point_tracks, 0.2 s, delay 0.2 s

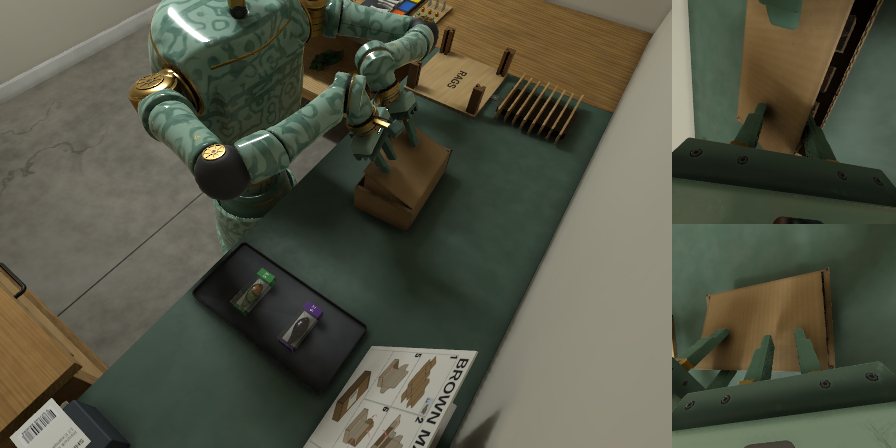R 121 -144 918, 47 51 72, -41 85 -33, 28. L 172 -208 1000, 41 73 55, -74 -8 66, 46. Base. Camera 817, 0 -57 -82
0: (365.9, 125.2, 0.832)
1: (390.9, 152.7, 0.927)
2: (383.2, 169.2, 0.910)
10: (387.2, 97.8, 0.934)
11: (392.3, 141.3, 1.022)
12: (414.7, 139.9, 0.978)
base: (0.000, 0.000, 0.000)

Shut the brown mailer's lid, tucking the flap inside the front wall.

0: (367.6, 125.7, 0.834)
1: (392.3, 153.3, 0.928)
2: (384.4, 169.7, 0.912)
10: (384.9, 90.6, 0.923)
11: (387.1, 135.2, 1.017)
12: (415.6, 133.3, 0.963)
